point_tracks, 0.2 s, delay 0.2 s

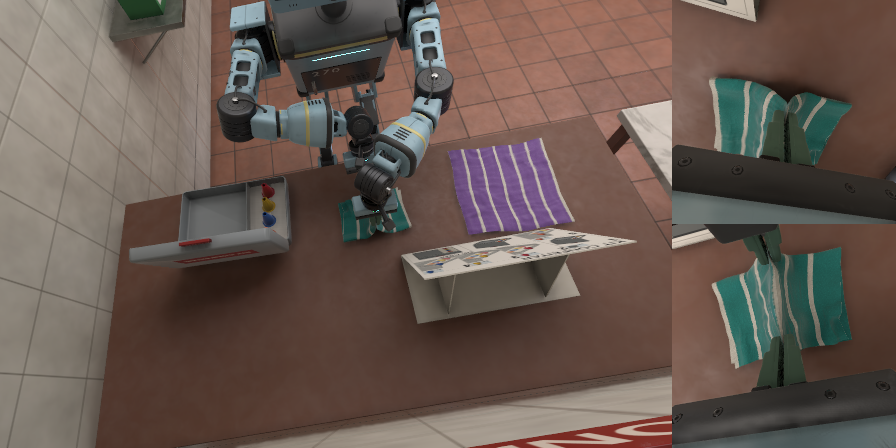R 96 -108 1082, 18 77 61, -98 21 3, 3. L 112 -9 1037, 11 43 90, -98 19 3, 3. Base. Camera 1816, -11 -43 -90
0: (361.7, 151.1, 1.008)
1: (371.0, 186.0, 1.081)
2: (363.5, 187.7, 1.082)
10: (373.5, 199.3, 0.929)
11: (370.2, 220.6, 1.037)
12: (378.3, 219.0, 1.036)
base: (0.000, 0.000, 0.000)

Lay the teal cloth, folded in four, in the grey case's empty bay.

0: (359.7, 130.9, 0.935)
1: (369.5, 170.4, 1.006)
2: (362.5, 171.9, 1.007)
10: (372.5, 180.6, 0.855)
11: (370.0, 206.5, 0.962)
12: (377.4, 205.1, 0.961)
